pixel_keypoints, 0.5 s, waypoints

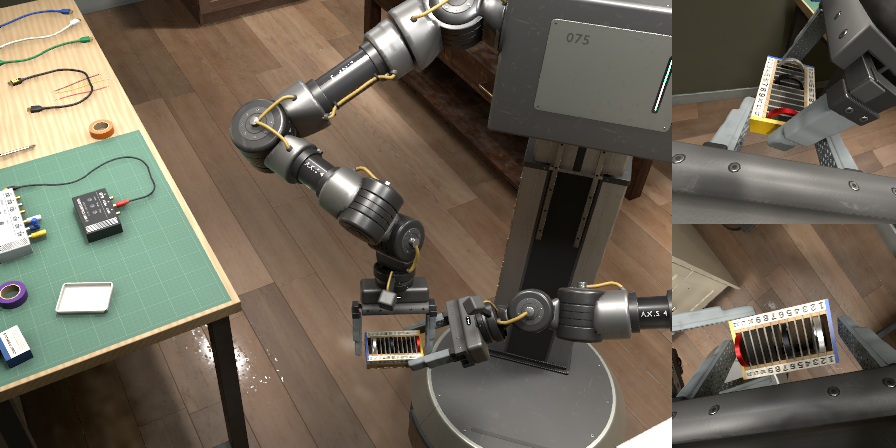R 99 209 1332, 2 92 39, -100 3 -2, 110. L 135 213 1336, -90 33 27, -4 -69 72, 61. Camera 1919, 0 -72 -69

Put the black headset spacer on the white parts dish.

R558561477584656478531658478 L642652499574656498579709501
